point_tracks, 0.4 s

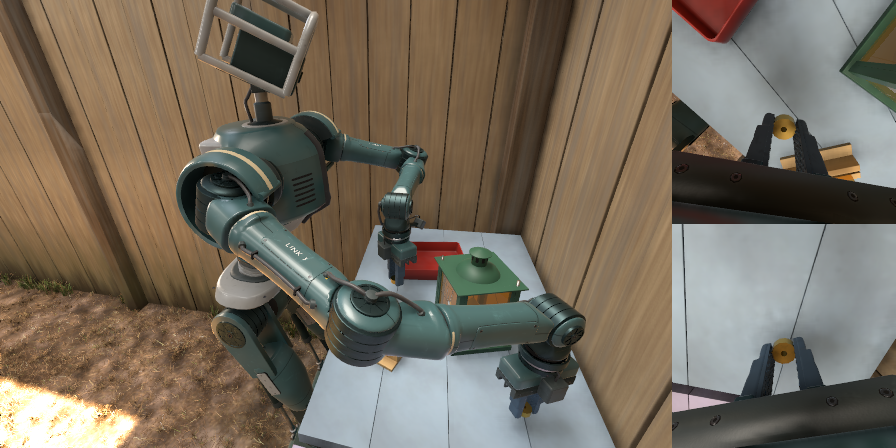R 337 328 575, 6 89 46, 98 -15 15, 23. L 159 142 850, 7 89 46, 39 40 -83, 23. Base. Camera 614, -6 -89 -45
0: (538.7, 359.5, 0.520)
1: (512.5, 408.7, 0.572)
2: (533.9, 403.0, 0.579)
10: (395.5, 237.4, 0.795)
11: (399.4, 281.1, 0.832)
12: (390.6, 272.4, 0.868)
base: (0.000, 0.000, 0.000)

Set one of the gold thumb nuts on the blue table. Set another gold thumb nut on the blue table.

0: (535.1, 372.1, 0.531)
1: (515.6, 417.9, 0.584)
2: (525.3, 415.3, 0.587)
10: (389.4, 254.6, 0.827)
11: (390.6, 293.7, 0.873)
12: (388.0, 289.2, 0.890)
